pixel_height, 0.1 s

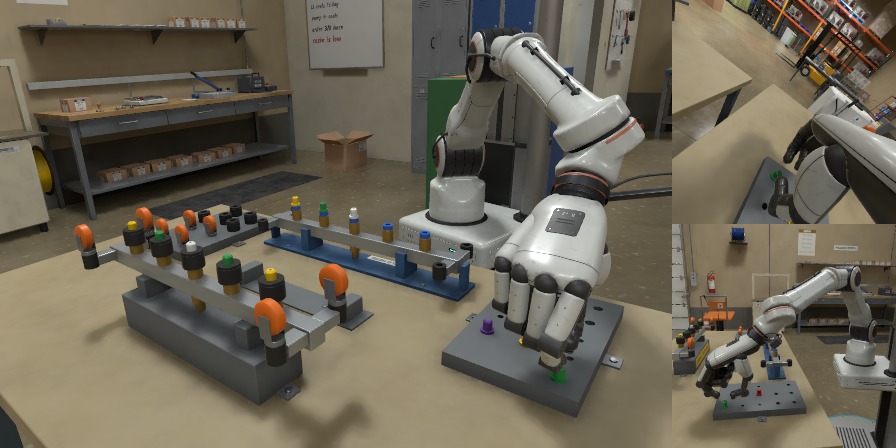R 251 354 481, -6 100 -7, -63 -9 -77, 12, tips 24 42 155, 25 90 156, 9 62 105, -14 57 93, -30 55 85. Base. Camera 402, -2 33 94, 100 5 0

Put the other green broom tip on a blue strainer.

R555368036500500500499t500500500i500499500m500500500r500500499l501500500 B500500500
